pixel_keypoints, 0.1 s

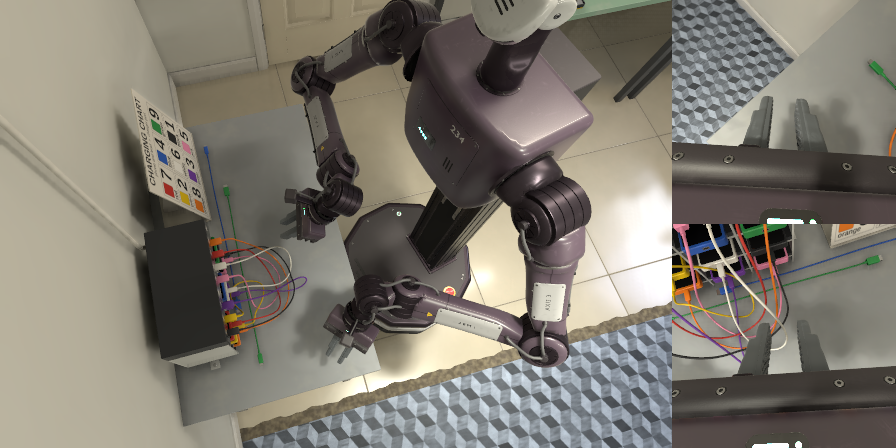R -118 11 1119, -64 31 71, -6 -93 36, 25. L 1 304 1102, -35 75 56, -84 -51 16, 21. Base. Camera 1255, 4 -37 -93

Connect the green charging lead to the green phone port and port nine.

R477469521448502525450476525 L518643500 B500500500
